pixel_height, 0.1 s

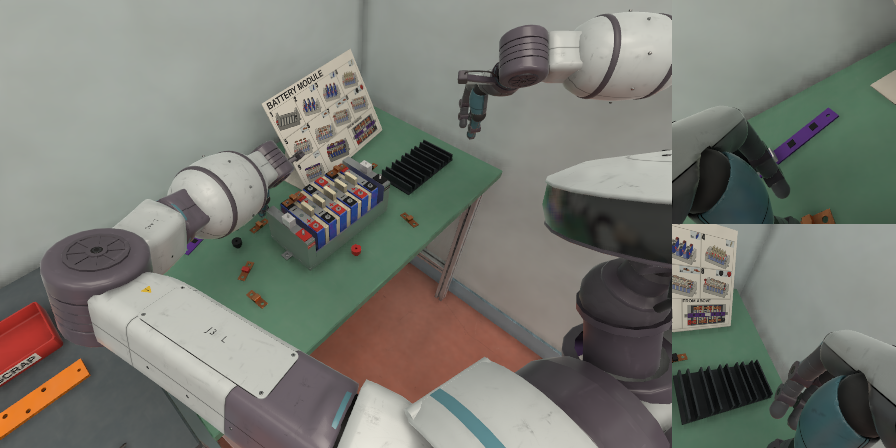R 316 550 797, 1 100 0, 6 0 100, 21, tips 21 37 154, 34 79 155, 9 79 155. L -238 773 745, 0 100 0, 82 0 -58, 10, tips 21 -36 153, 23 -80 155, 8 -54 93. Base. Camera 850, -1 75 66, 100 2 0

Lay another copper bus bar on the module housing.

R470125300500500500501t500500500i500500500m500500500 L255212058500500500501t500500500i500500500m500500500 B500500500
